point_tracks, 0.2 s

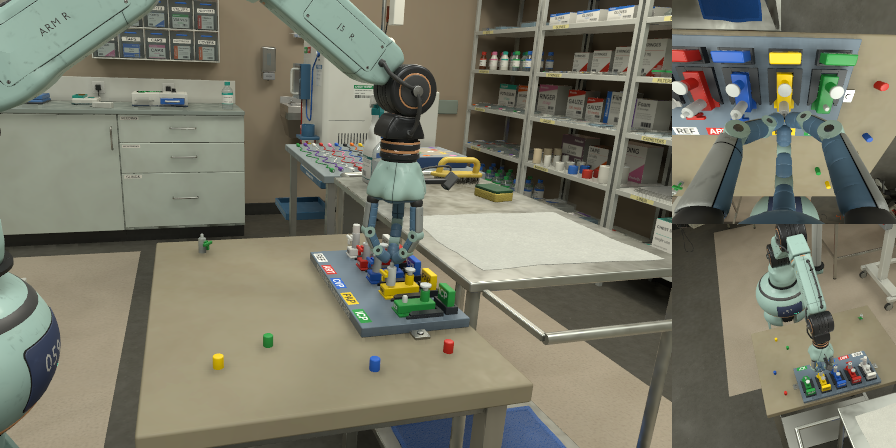R 89 46 875, -4 96 27, -23 25 -94, 4, tips 0 -9 147, 9 5 147, -9 5 147. Base. Camera 374, 4 -96 -28
0: (396.7, 177.4, 0.843)
1: (392.2, 249.8, 0.887)
2: (390.1, 254.4, 0.864)
3: (0.000, -0.009, 0.147)
4: (0.009, 0.005, 0.147)
5: (-0.009, 0.005, 0.147)
base: (0.000, 0.000, 0.000)

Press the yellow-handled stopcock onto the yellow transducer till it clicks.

0: (396.7, 177.4, 0.843)
1: (392.1, 250.2, 0.885)
2: (390.3, 254.1, 0.866)
3: (0.000, -0.004, 0.147)
4: (0.005, 0.002, 0.147)
5: (-0.006, 0.004, 0.146)
